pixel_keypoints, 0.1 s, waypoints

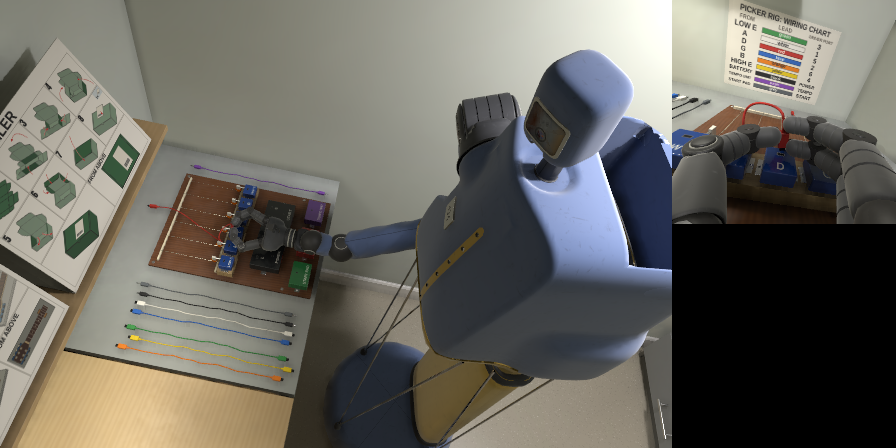R -333 7 1719, -98 -19 7, 21 -90 39, 3, tips 0 -15 158, 15 8 161, -15 13 161. Base. Camera 1557, 12 -54 -83

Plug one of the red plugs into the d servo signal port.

R432512497395504499397498497t500507496i500492495m500493496 B500500500
